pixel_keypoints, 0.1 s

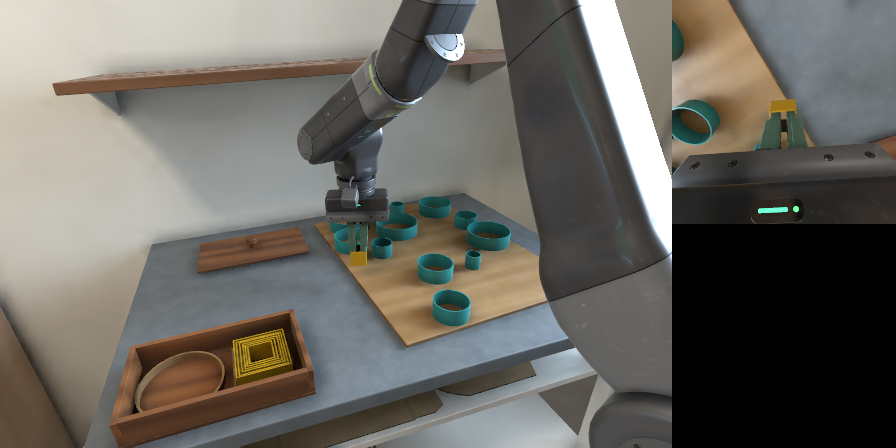R 44 53 727, 6 91 42, -100 2 9, 7. Base. Camera 437, -5 -90 -42

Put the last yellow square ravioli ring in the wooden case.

R504465447516555452499557450 B500500500
